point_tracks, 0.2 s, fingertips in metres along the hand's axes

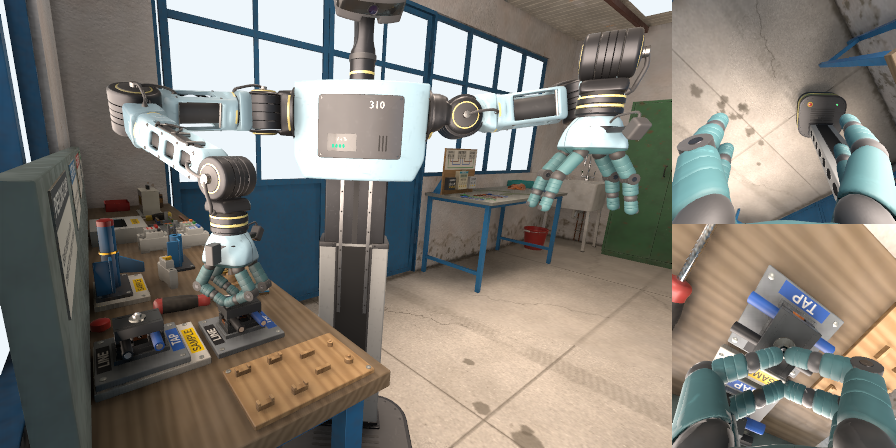R -176 142 570, -3 97 22, 95 10 -31, 0, tips 19 -8 109, 19 8 109, -19 5 108, -19 -6 108. L 399 -35 542, -3 97 22, -100 -4 4, 112, tips 19 66 131, 19 -66 131, -19 -66 131, -19 66 131. Base. Camera 327, 3 -97 -22
0: (229.3, 238.1, 0.543)
1: (227.3, 304.5, 0.573)
2: (237.3, 306.6, 0.567)
3 thumb: (0.019, -0.008, 0.109)
4 index: (0.019, 0.008, 0.109)
5 middle: (-0.019, 0.005, 0.108)
6 ring: (-0.019, -0.006, 0.108)
10: (594.6, 125.2, 0.515)
11: (538.1, 200.2, 0.544)
12: (621.3, 203.3, 0.539)
13 thumb: (0.019, 0.066, 0.131)
14 index: (0.019, -0.066, 0.131)
15 middle: (-0.019, -0.066, 0.131)
16 ring: (-0.019, 0.066, 0.131)
base: (0.000, 0.000, 0.000)

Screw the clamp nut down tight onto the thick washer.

0: (225.1, 237.1, 0.553)
1: (227.0, 301.1, 0.588)
2: (229.5, 305.8, 0.571)
3 thumb: (0.019, 0.000, 0.103)
4 index: (0.019, -0.003, 0.100)
5 middle: (-0.019, -0.004, 0.101)
6 ring: (-0.019, 0.003, 0.101)
10: (594.2, 125.1, 0.515)
11: (538.0, 200.1, 0.545)
12: (621.1, 203.1, 0.539)
